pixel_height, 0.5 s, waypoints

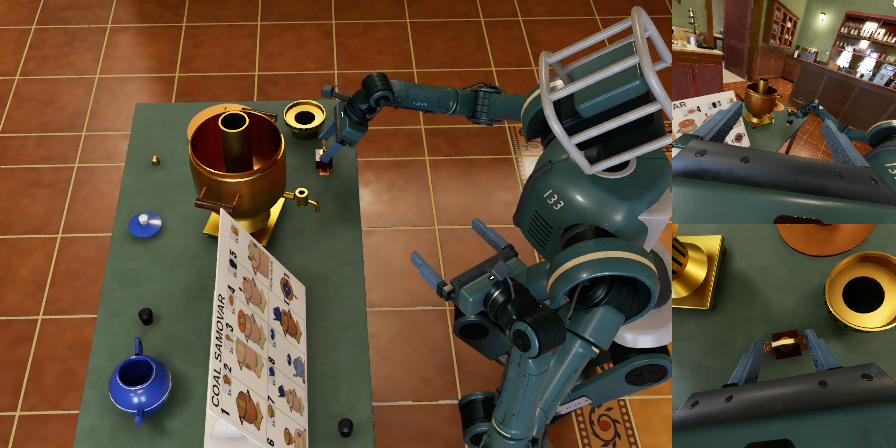R -25 1407 1429, -56 83 -2, -4 0 100, 58. L 178 1039 839, -54 7 84, 84 -3 54, 110. Base. Camera 1462, 0 76 65, 100 0 0

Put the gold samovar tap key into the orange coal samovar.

R324147051500500500460 L448243423
